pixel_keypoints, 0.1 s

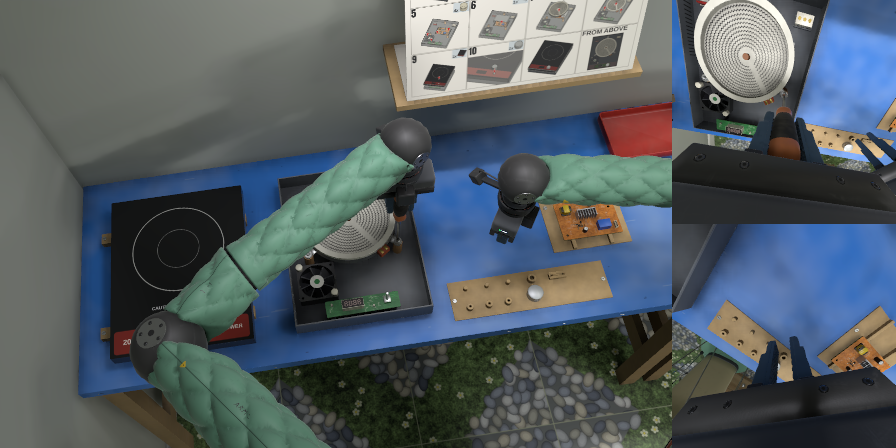R 337 17 1437, 5 46 89, 44 -81 39, 17. L 123 -37 1381, 4 46 89, 99 -13 2, 29. Base. Camera 1415, -5 -46 -89

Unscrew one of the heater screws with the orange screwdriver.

R677468500 L564424502566469503558477500 B500500500
